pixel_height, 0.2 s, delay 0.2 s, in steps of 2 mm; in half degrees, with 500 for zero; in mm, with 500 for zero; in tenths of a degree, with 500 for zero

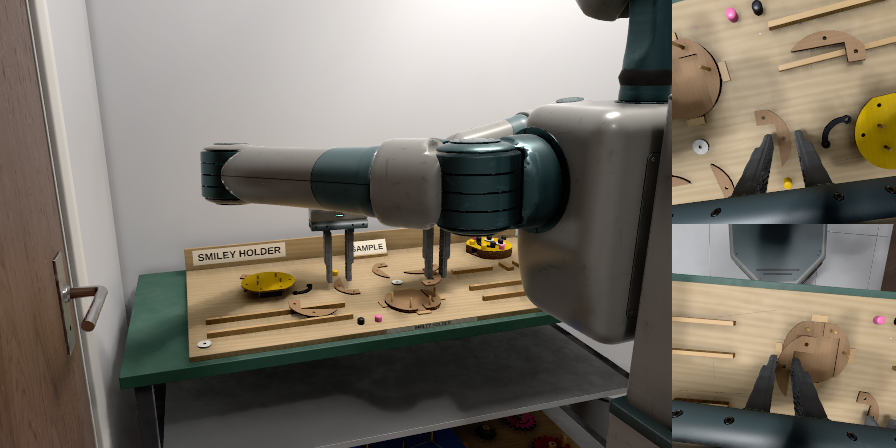R 215 441 1145, 1 100 0, -98 1 -20, 22. L 0 471 1205, 0 100 -1, -98 0 -18, 34. Base. Camera 1334, 0 28 96, 100 1 0

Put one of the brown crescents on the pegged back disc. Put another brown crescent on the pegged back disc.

R435279440500492500494 L338275431500500500500 B500500500
